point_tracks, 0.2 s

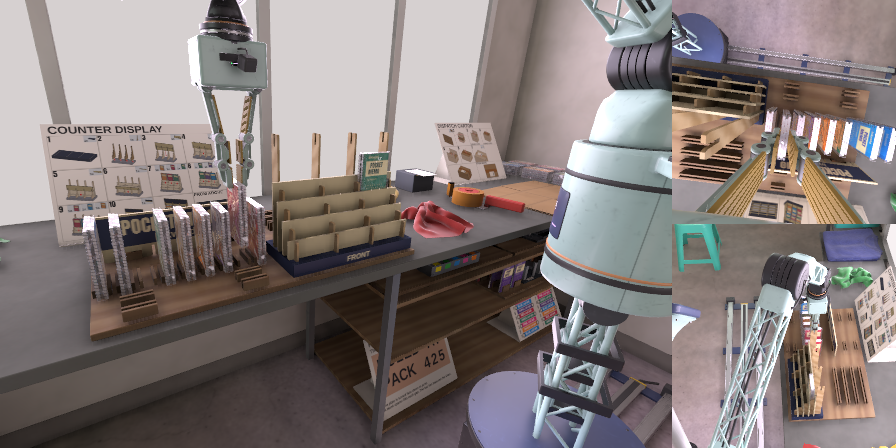R -202 -98 697, -4 94 34, -84 15 -52, 15. Base. Camera 354, 4 -94 -34
0: (230.2, 111.1, 0.655)
1: (242.3, 173.4, 0.706)
2: (225.0, 174.7, 0.688)
base: (0.000, 0.000, 0.000)

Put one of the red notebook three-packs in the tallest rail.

0: (228.6, 78.7, 0.635)
1: (240.6, 145.2, 0.684)
2: (224.0, 145.8, 0.668)
